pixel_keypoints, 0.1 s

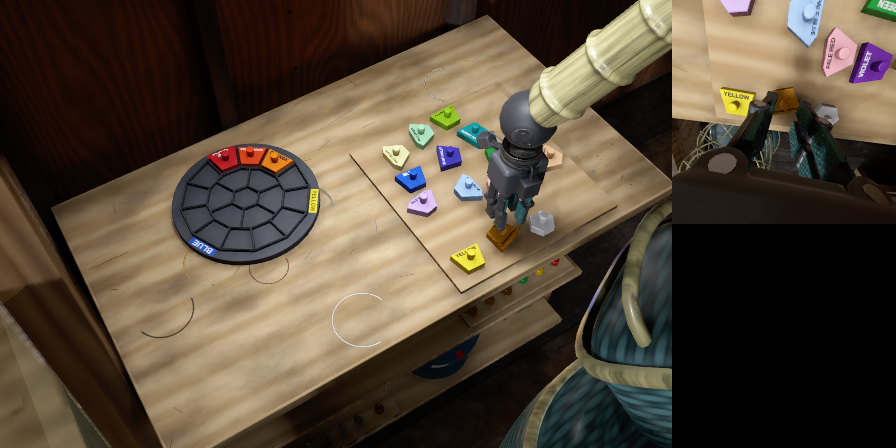R 299 -22 1355, 4 59 81, 93 -32 19, 28. Base. Camera 1188, -4 -58 -81

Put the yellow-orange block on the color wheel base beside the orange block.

R678416504657489504681476504 B500500500
